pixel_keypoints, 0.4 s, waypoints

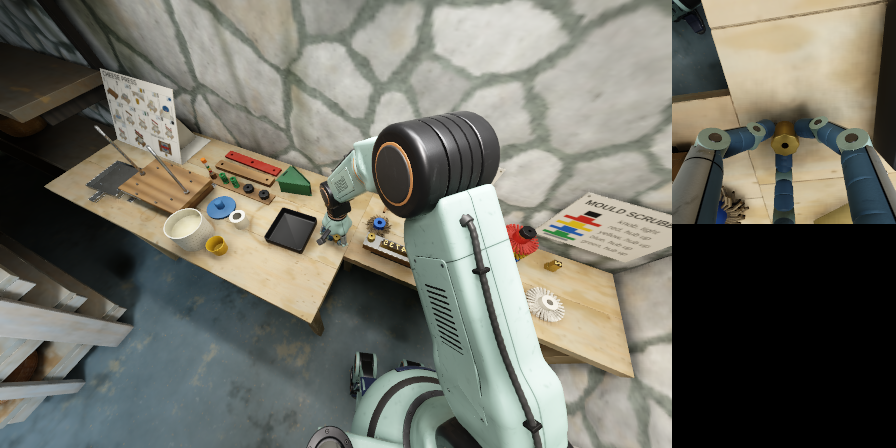R 3 50 797, 0 54 84, -47 -75 47, 24, tips 0 -19 146, 17 10 147, -19 11 147. Base. Camera 717, 0 -54 -84

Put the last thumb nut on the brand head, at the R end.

R500491498502523504498514494t500504498i494496497m507496498 B500500500
